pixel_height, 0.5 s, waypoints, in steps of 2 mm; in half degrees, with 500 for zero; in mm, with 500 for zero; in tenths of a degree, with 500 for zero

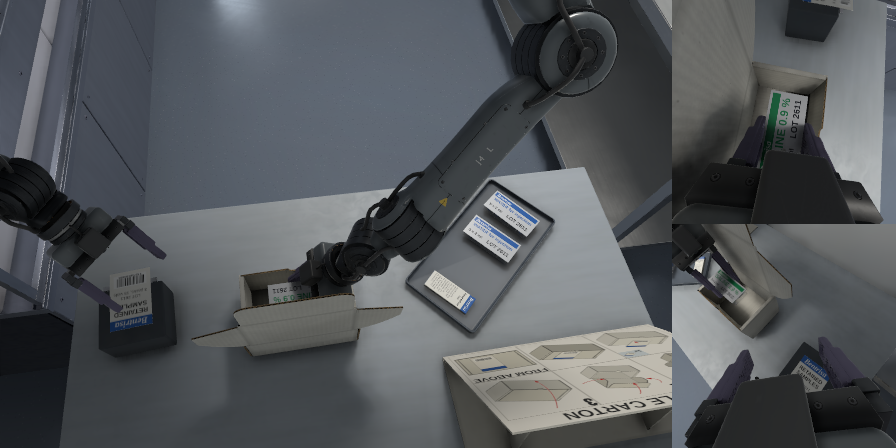R -321 729 271, 55 77 -33, -52 0 -86, 94. L -62 821 273, -55 83 -8, -15 0 99, 51. Base. Camera 1792, 0 89 45, 100 0 0

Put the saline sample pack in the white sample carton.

R134277532500500500500 L302307450500499500494 B500500500
